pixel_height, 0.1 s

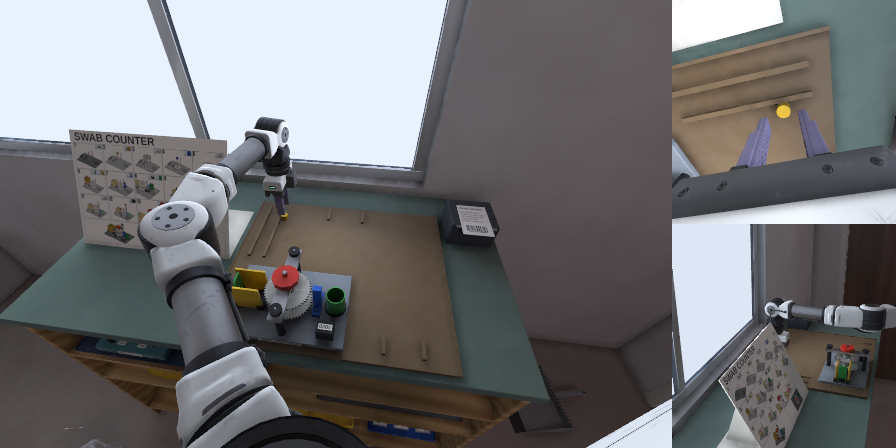R -152 536 643, 0 100 1, 13 -1 99, 36. Base. Head -20 43. Camera 595, 0 69 73, 100 0 0

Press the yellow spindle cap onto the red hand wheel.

R283211036500500500500 B500500500 E499500
